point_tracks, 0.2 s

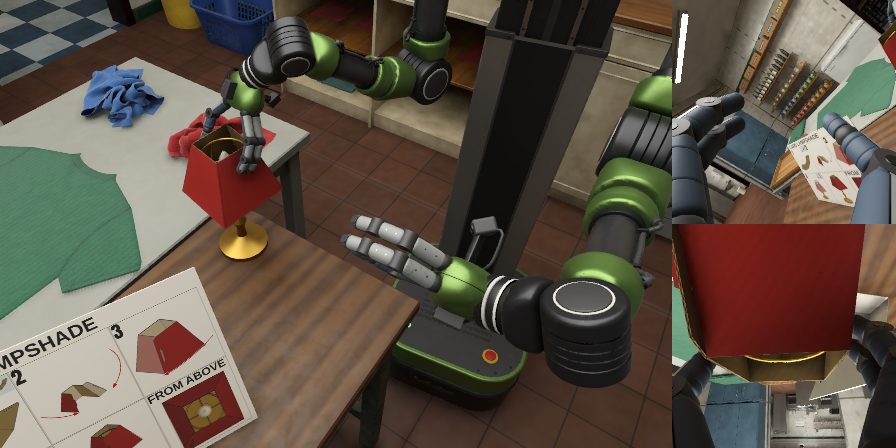R -209 -139 931, -37 85 36, 73 51 -45, 108, tips 0 -63 145, 12 62 146, -12 61 147. L 30 22 548, -90 -41 17, 7 24 97, 70, tips 0 44 146, 12 -43 147, -12 -43 147. Camera 857, -1 -68 -74
0: (243.8, 89.4, 0.887)
1: (204.2, 135.3, 0.960)
2: (246.5, 165.0, 0.902)
3: (0.000, -0.063, 0.145)
4: (0.012, 0.062, 0.146)
5: (-0.012, 0.061, 0.147)
10: (462.4, 289.0, 0.527)
11: (362.1, 250.1, 0.591)
12: (360.5, 233.9, 0.504)
13: (0.000, 0.044, 0.146)
14: (0.012, -0.043, 0.147)
15: (-0.012, -0.043, 0.147)

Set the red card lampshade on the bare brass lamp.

0: (243.7, 88.9, 0.886)
1: (202.8, 134.0, 0.960)
2: (247.8, 165.7, 0.899)
3: (0.000, -0.070, 0.145)
4: (0.012, 0.068, 0.146)
5: (-0.012, 0.068, 0.147)
10: (462.1, 289.2, 0.528)
11: (361.9, 250.2, 0.591)
12: (360.3, 234.0, 0.504)
